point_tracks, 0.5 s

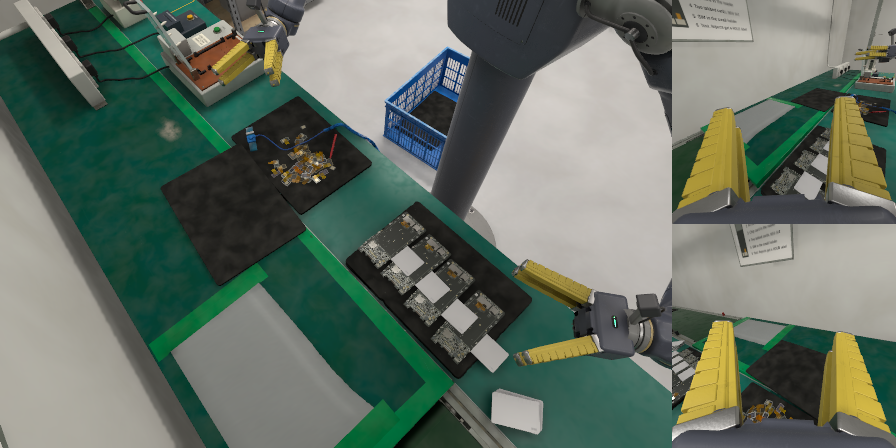R -204 -319 840, -32 84 -44, -91 -15 38, 110. L 284 135 596, -98 -16 8, 18 -89 42, 110. Camera 1608, -6 -48 -88
0: (263.9, 43.5, 0.892)
1: (267.2, 78.2, 0.815)
2: (218.6, 78.0, 0.865)
10: (596.8, 323.5, 0.586)
11: (516.0, 270.4, 0.623)
12: (517.8, 352.6, 0.568)

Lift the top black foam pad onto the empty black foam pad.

0: (314.4, 64.3, 0.953)
1: (310.0, 92.7, 0.862)
2: (266.8, 88.5, 0.926)
10: (600.3, 303.3, 0.658)
11: (538.3, 260.1, 0.646)
12: (542.9, 340.0, 0.619)
